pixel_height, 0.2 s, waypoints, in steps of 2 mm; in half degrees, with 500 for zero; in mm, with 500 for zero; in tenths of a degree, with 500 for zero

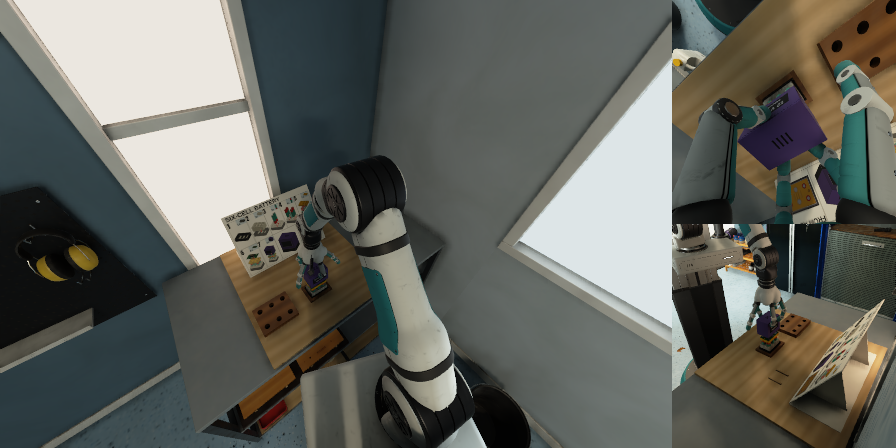R -84 765 525, 0 100 0, -60 0 80, 60, tips 0 -39 146, 89 -29 145, 22 30 146, -22 30 146, -94 -30 144. Base. Camera 1739, 0 70 71, 100 0 0

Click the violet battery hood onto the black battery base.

R313268484500500500485t500513496i500500500m497490497r503490497l500500500
